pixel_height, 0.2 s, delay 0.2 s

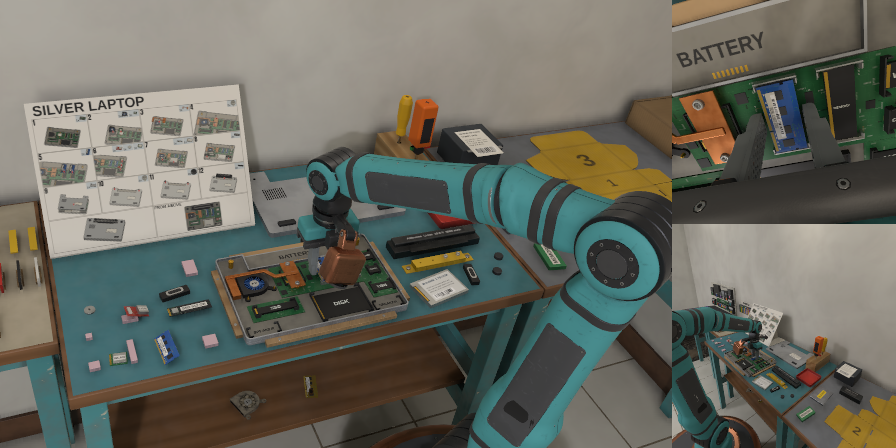R 78 964 1092, 0 100 0, 93 0 38, 35. Camera 994, 7 62 79, 99 -11 0

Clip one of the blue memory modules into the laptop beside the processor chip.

R323261041
